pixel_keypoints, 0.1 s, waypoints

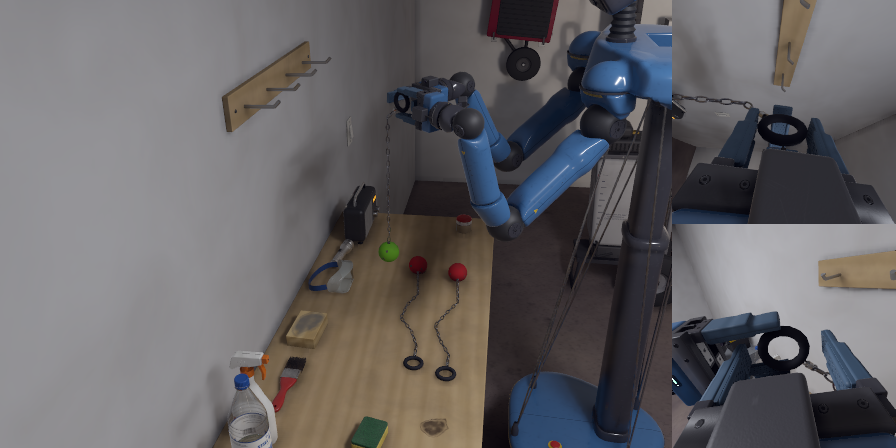R 179 -327 1667, -80 31 -51, -60 -37 71, 86. L 177 -320 1653, -63 -36 69, 0 -89 -46, 58. Camera 1180, -6 -89 -44

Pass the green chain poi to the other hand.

R598303500580323498552308502 L599334500566298502565337499
